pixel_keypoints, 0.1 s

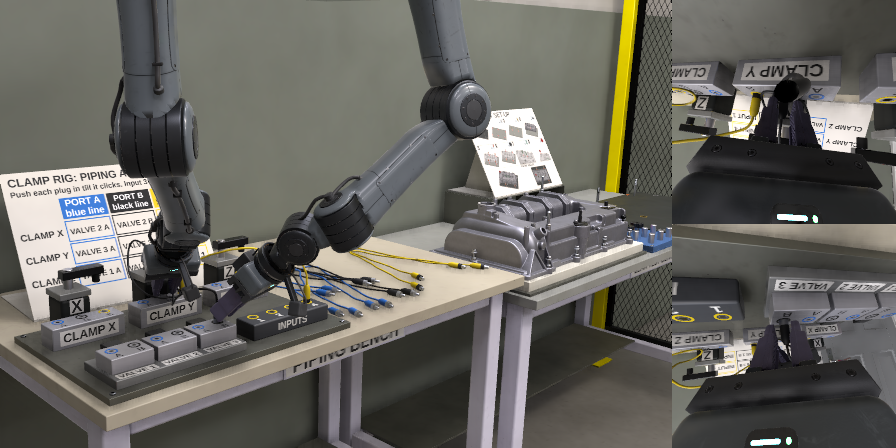R -194 148 1375, -66 60 46, -44 19 -88, 21. L -325 117 1498, -30 53 80, -92 7 -39, 20. Base. Camera 537, 2 -97 -22

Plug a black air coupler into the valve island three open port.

R438551492401606493388616493 L339530488319581489341578489 B500500500
